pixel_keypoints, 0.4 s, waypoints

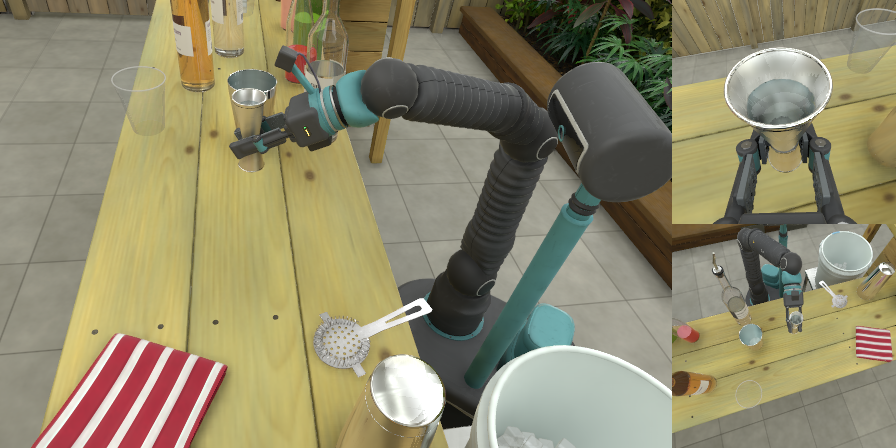R -140 -126 722, -92 26 30, 4 -69 72, 26. Camera 1499, 10 -71 -69

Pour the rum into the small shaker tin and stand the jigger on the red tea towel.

R457336514390367548396357521
